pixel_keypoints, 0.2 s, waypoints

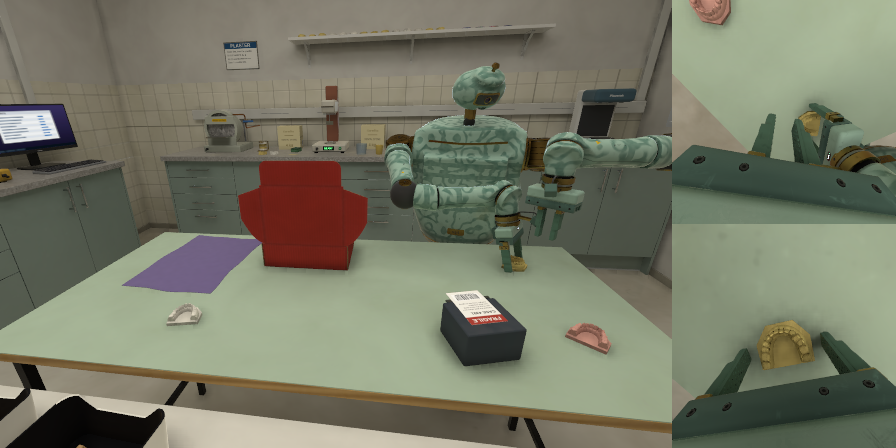R 546 116 998, 22 96 18, -67 28 -69, 97. L 548 24 848, 2 94 35, -59 -27 76, 24. Base. Camera 487, -2 -94 -35

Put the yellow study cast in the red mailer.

R670499500680546496669564503 L717446500 B500500500
